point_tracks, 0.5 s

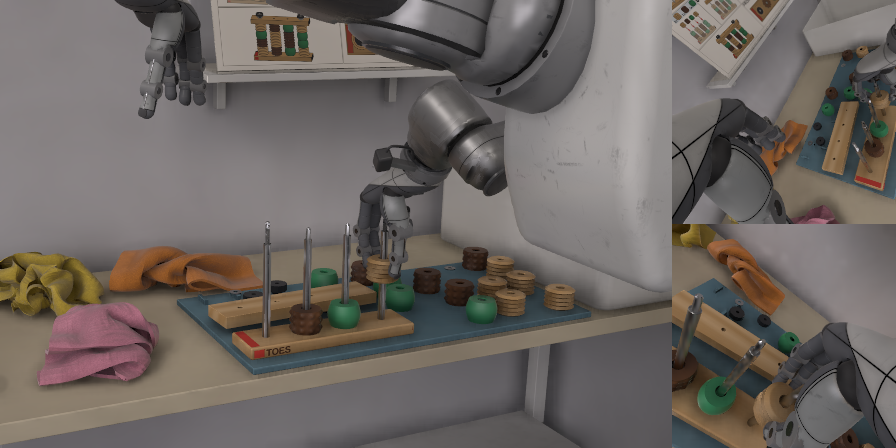R 63 50 1339, -3 97 25, -46 -23 85, 34, tips 14 26 134, 26 76 135, 7 76 135, -11 47 60. L -183 -140 1145, -3 97 25, -21 24 -95, 104, tips 9 10 133, 25 -112 135, 6 -113 135, -11 -113 131. Base. Camera 1288, 3 -97 -25
0: (386.2, 171.9, 1.309)
1: (393.1, 266.6, 1.316)
2: (372.5, 255.7, 1.362)
3: (0.014, 0.026, 0.134)
4: (0.026, 0.076, 0.135)
5: (0.007, 0.076, 0.135)
6: (-0.011, 0.047, 0.060)
10: (171.6, -10.1, 1.115)
11: (151.8, 106.1, 1.087)
12: (191.9, 92.3, 1.204)
13: (0.009, 0.010, 0.133)
14: (0.025, -0.112, 0.135)
15: (0.006, -0.113, 0.135)
16: (-0.011, -0.113, 0.131)
base: (0.000, 0.000, 0.000)

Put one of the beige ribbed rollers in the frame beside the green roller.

0: (414.6, 165.1, 1.341)
1: (423.7, 257.7, 1.347)
2: (398.3, 247.1, 1.395)
3: (0.014, 0.024, 0.134)
4: (0.026, 0.077, 0.136)
5: (0.007, 0.078, 0.135)
10: (171.5, -10.1, 1.115)
11: (151.7, 106.1, 1.087)
12: (191.7, 92.4, 1.204)
